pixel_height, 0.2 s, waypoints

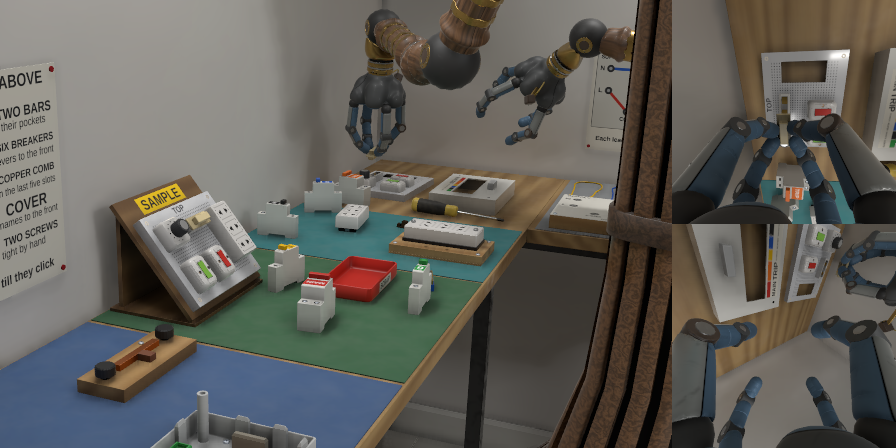R 398 342 2109, -49 69 53, -21 -69 70, 109, tips 0 -64 179, 64 0 179, 0 65 179, -64 0 179. L 100 425 2121, -3 99 12, 95 -1 31, 17, tips 0 19 177, 18 -5 176, 4 -18 176, -19 5 177. Camera 526, 1 28 96, 100 -3 0

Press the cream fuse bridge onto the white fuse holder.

R503115184500500500501t500499500i501500501m500500501r499500501 L374154078492498496485t500495497i491504495m496509495r510495494
